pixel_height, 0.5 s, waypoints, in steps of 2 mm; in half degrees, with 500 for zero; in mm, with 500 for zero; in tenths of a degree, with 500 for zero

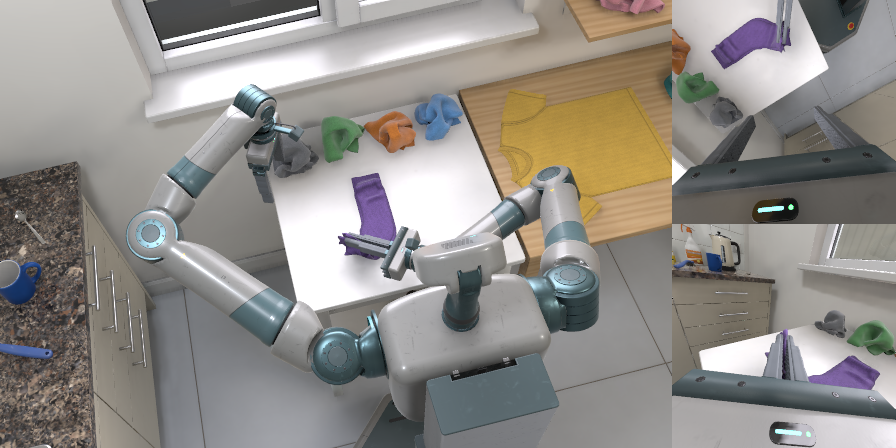R -95 1660 970, -88 20 43, 44 0 90, 6. L -264 1437 1020, 0 100 0, -18 0 -98, 110. Base. Camera 2536, -7 85 52, 100 8 0

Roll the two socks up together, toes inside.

R350237441501496502499 L273176549500501500500 B500500500
